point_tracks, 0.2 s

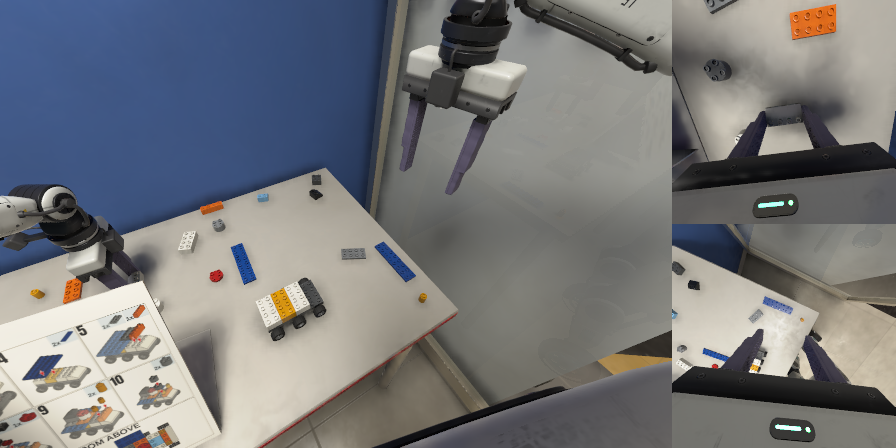R 153 -84 430, 0 68 73, 71 52 -48, 76. L -480 142 619, 0 68 73, -47 -65 60, 63. Base. Head -15 47. Camera 566, 0 -68 -73
0: (451.8, 96.6, 0.342)
1: (403.7, 160.4, 0.453)
2: (454.9, 185.2, 0.407)
10: (98.9, 252.5, 0.531)
11: (132.2, 269.6, 0.644)
12: (132.4, 297.2, 0.594)
base: (0.000, 0.000, 0.000)
head: (-0.262, 0.821)

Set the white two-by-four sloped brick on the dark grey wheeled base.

10: (98.5, 252.3, 0.530)
11: (132.0, 270.9, 0.640)
12: (132.1, 295.2, 0.596)
head: (-0.260, 0.821)
